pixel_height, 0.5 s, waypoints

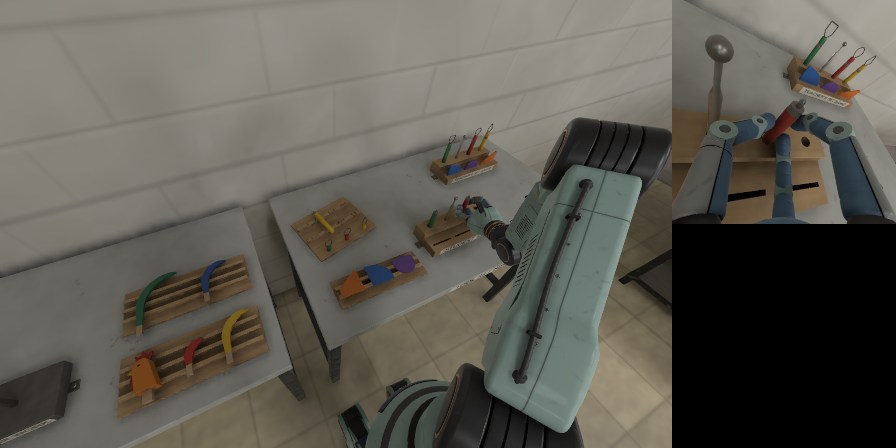R 437 634 609, -7 37 93, 100 -2 8, 18, tips 0 -20 147, 14 8 145, -14 7 145. Base. Camera 720, 0 76 64, 100 0 0

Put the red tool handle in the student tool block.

R466207084494500500485t500507497i501496500m500498500 B500501500
